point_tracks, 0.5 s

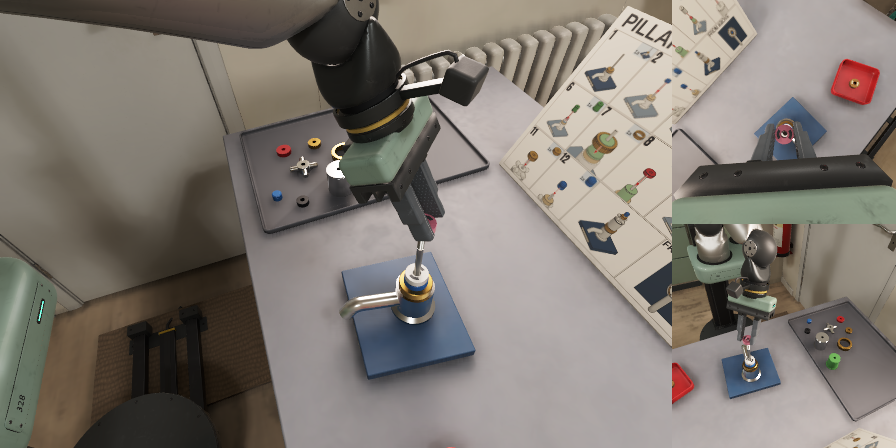R 98 -6 409, 47 71 53, -46 70 -54, 26. Base. Camera 530, -9 -64 -76
0: (381.3, 123.1, 0.346)
1: (432.8, 203.3, 0.421)
2: (418.8, 232.8, 0.397)
base: (0.000, 0.000, 0.000)

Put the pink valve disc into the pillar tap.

0: (380.7, 131.9, 0.353)
1: (427.8, 216.9, 0.422)
2: (421.6, 229.9, 0.411)
